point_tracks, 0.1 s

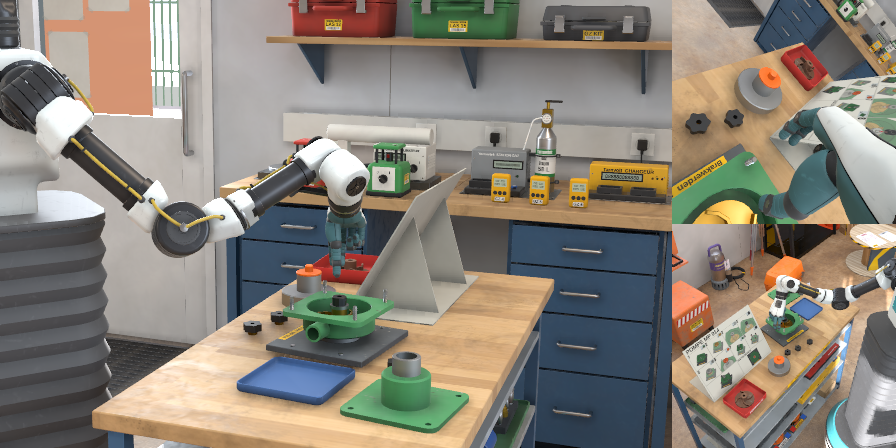R 2 81 1961, -1 98 20, 1 -20 98, 70, tips 15 4 124, 24 89 125, 6 90 125, -10 40 66, -22 39 60. Base. Camera 615, 1 -98 -20
0: (336.4, 204.0, 1.937)
1: (335.8, 269.4, 1.917)
2: (336.3, 258.3, 2.005)
3: (0.015, 0.004, 0.124)
4: (0.024, 0.089, 0.125)
5: (0.006, 0.090, 0.125)
6: (-0.010, 0.040, 0.066)
7: (-0.022, 0.039, 0.060)
base: (0.000, 0.000, 0.000)

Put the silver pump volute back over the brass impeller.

0: (328.3, 200.6, 1.992)
1: (327.6, 264.1, 1.972)
2: (328.4, 253.5, 2.061)
